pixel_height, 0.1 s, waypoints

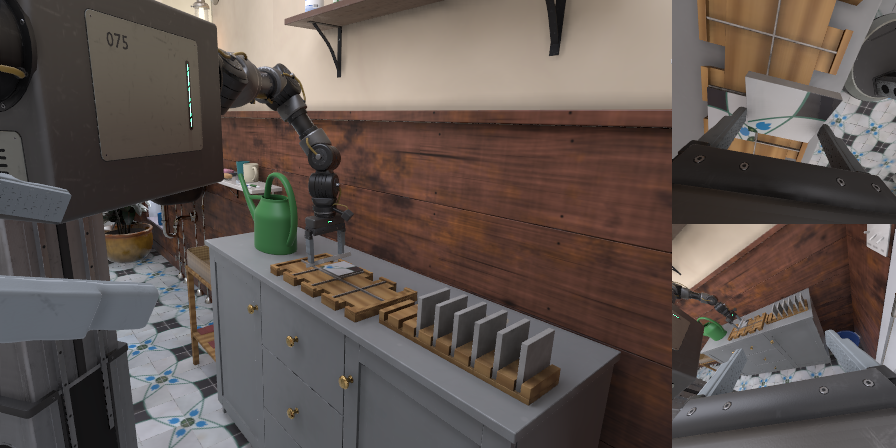R -138 70 221, 57 34 75, 71 26 -66, 110. L -22 396 1210, 4 100 2, -79 4 -61, 99. Base. Camera 505, 0 24 97, 100 -2 0

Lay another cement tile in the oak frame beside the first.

R077246435 L316256090526498519490
